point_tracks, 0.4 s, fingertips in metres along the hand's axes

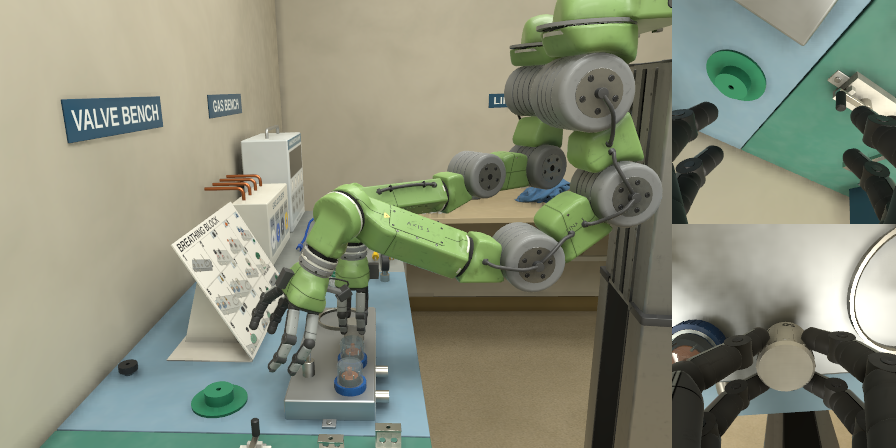R 37 209 1081, 3 97 25, 14 -25 96, 22, tips 19 -17 147, 18 21 146, -18 20 147, -18 -18 146. L -104 201 864, -46 86 20, 40 40 -82, 96, tips 18 56 147, 18 -56 147, -18 -56 146, -18 56 146. Base. Camera 1407, -3 -97 -25
0: (351.7, 268.7, 1.052)
1: (351.7, 327.4, 1.061)
2: (353.9, 318.7, 1.101)
3 thumb: (0.019, -0.017, 0.147)
4 index: (0.018, 0.021, 0.146)
5 middle: (-0.018, 0.020, 0.147)
6 ring: (-0.018, -0.018, 0.146)
10: (304.9, 282.8, 0.840)
11: (283.6, 365.0, 0.817)
12: (262.9, 323.6, 0.912)
13 thumb: (0.018, 0.056, 0.147)
14 index: (0.018, -0.056, 0.147)
15 middle: (-0.018, -0.056, 0.146)
16 ring: (-0.018, 0.056, 0.146)
base: (0.000, 0.000, 0.000)

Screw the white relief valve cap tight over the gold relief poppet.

0: (351.7, 269.5, 1.052)
1: (351.6, 330.0, 1.054)
2: (354.3, 317.8, 1.110)
3 thumb: (0.019, -0.029, 0.147)
4 index: (0.018, 0.030, 0.146)
5 middle: (-0.018, 0.030, 0.147)
6 ring: (-0.018, -0.028, 0.146)
10: (304.7, 282.9, 0.840)
11: (283.4, 365.2, 0.817)
12: (262.6, 323.7, 0.912)
13 thumb: (0.018, 0.055, 0.146)
